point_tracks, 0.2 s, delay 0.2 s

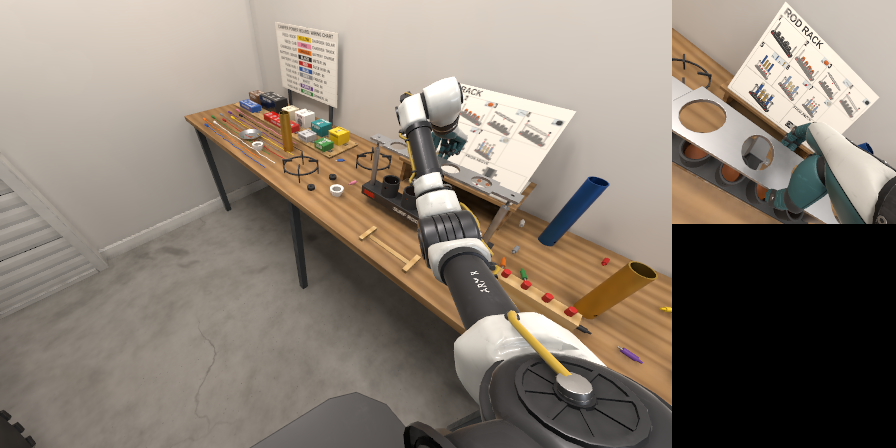R 292 -184 744, -2 72 69, 72 -47 51, 64, tips 15 9 125, 23 88 125, 6 88 125, -10 38 59, -22 42 51. Base. Head -28 42. Camera 650, 1 -72 -70
0: (448.0, 118.9, 0.662)
1: (427.1, 165.3, 0.723)
2: (442.1, 155.4, 0.766)
3: (0.015, 0.009, 0.125)
4: (0.023, 0.088, 0.125)
5: (0.006, 0.088, 0.125)
6: (-0.010, 0.038, 0.059)
7: (-0.022, 0.042, 0.051)
base: (0.000, 0.000, 0.000)
head: (-0.487, 0.733)

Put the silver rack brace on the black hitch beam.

0: (446.7, 123.0, 0.669)
1: (427.5, 167.6, 0.734)
2: (439.8, 159.4, 0.769)
3: (0.017, 0.039, 0.120)
4: (0.023, 0.073, 0.125)
5: (0.006, 0.073, 0.122)
base: (0.000, 0.000, 0.001)
